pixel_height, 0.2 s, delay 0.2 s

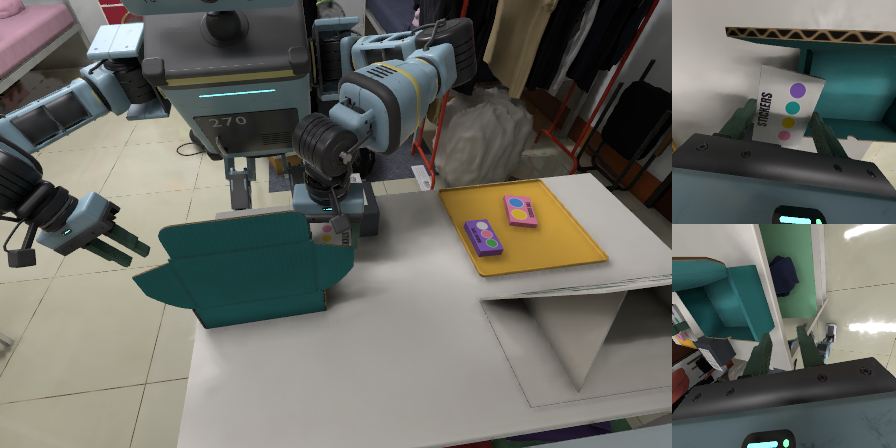R -374 465 381, 46 89 7, -88 46 -12, 35. L -21 473 411, 0 100 1, -100 0 0, 73. Base. Camera 586, -2 72 69, 100 3 0

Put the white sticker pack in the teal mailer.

R132254120 L268252106499485501490 B500500500
